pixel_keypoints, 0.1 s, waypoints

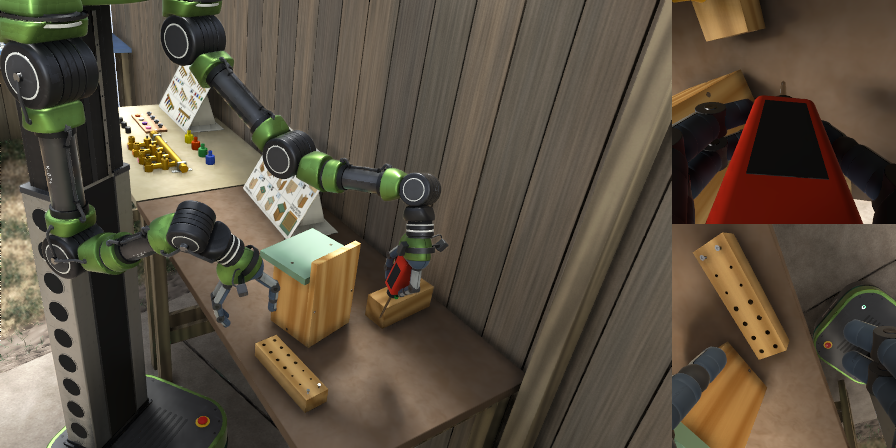R -180 179 1108, 6 84 54, -95 21 -22, 79, tips 0 -49 145, 12 48 147, -12 48 147. L 145 137 1253, -26 73 64, 32 69 -65, 35, tips 0 26 144, 12 -27 146, -12 -27 146. Base. Camera 1781, 11 -87 -48

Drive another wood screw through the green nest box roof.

R402559500437618501386637499t500500500i500500500m500499500 L566548470551613475544592468t500463481i500532487m500532487 B500500500
